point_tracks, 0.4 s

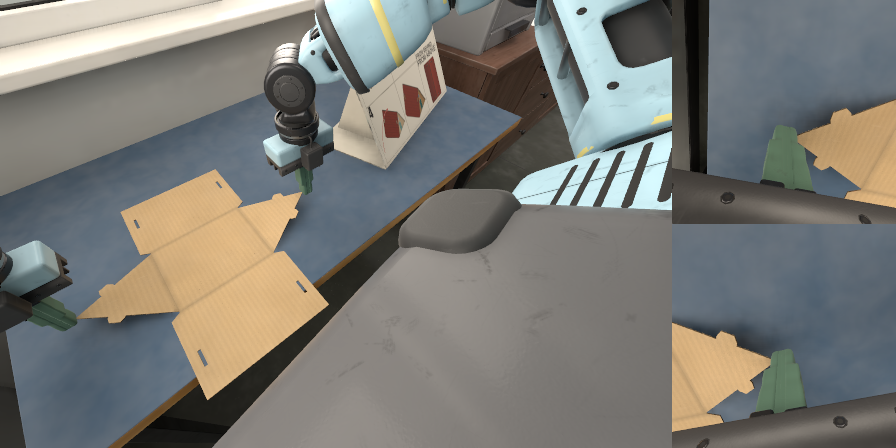R -60 -74 555, 1 61 79, 78 -50 38, 0. L -382 134 392, 0 63 78, 77 -50 40, 0. Base. Camera 428, 0 -62 -79
0: (297.8, 133.1, 0.460)
1: (300.5, 187.9, 0.551)
2: (308.7, 183.4, 0.558)
10: (-23.0, 278.2, 0.298)
11: (70.4, 314.3, 0.396)
12: (53.8, 323.4, 0.388)
base: (0.000, 0.000, 0.000)

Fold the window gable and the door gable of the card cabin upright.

0: (295.9, 129.7, 0.453)
1: (298.5, 186.0, 0.543)
2: (306.9, 181.5, 0.551)
10: (-27.1, 272.4, 0.293)
11: (69.8, 309.7, 0.391)
12: (52.2, 319.3, 0.383)
